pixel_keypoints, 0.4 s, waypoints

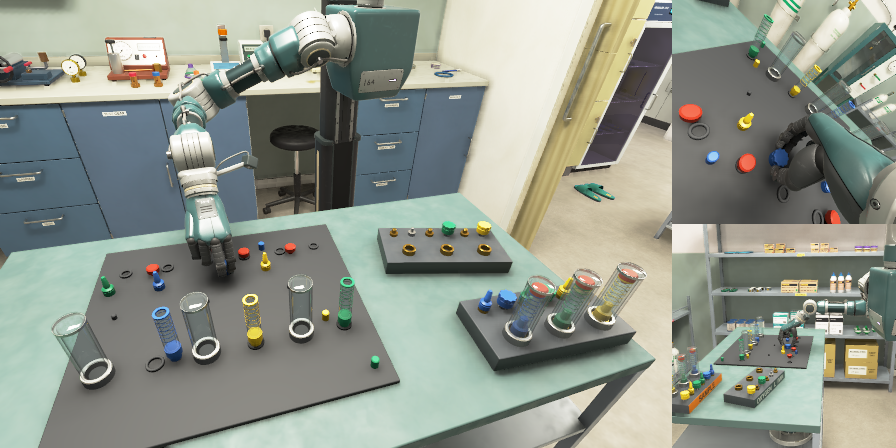R -221 78 702, -3 85 53, 39 50 -77, 25, tips 15 24 125, 24 64 126, 6 65 125, -10 41 66, -22 39 59. Base. Camera 501, 4 -82 -57

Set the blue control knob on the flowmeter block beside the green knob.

R378475495386548486389560505t501515497i499495498m499491497r500500496l501500497 B500500500
